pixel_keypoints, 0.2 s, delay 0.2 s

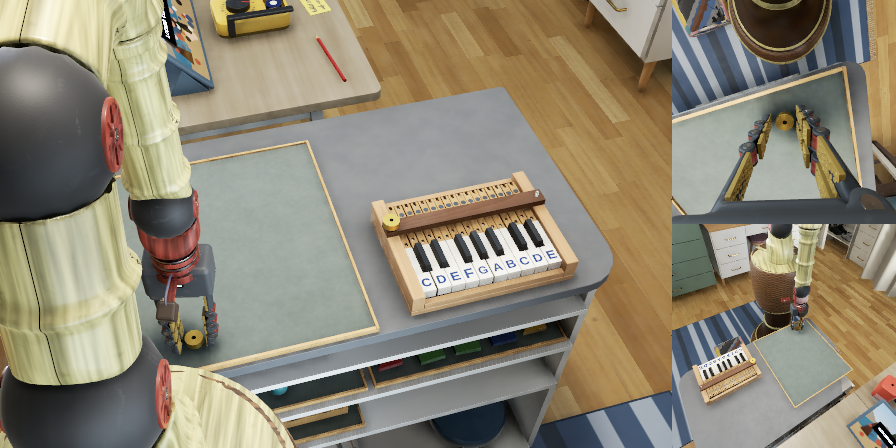R -212 163 1188, 0 67 74, -100 1 -2, 36. Base. Camera 1754, 1 -66 -75

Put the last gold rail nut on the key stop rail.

R346587500364662500350661501
